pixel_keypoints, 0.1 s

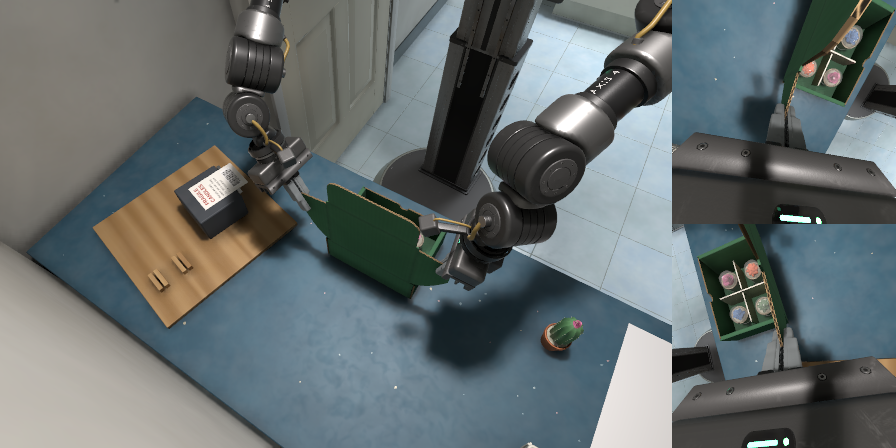R -59 -42 826, 45 71 54, -63 68 -37, 3. L 187 76 717, -19 40 90, 41 -80 44, 2. Base. Camera 857, -4 -50 -86

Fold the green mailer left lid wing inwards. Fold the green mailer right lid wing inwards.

R445384510479455504467468504 L644515509609547507606569503 B500500500
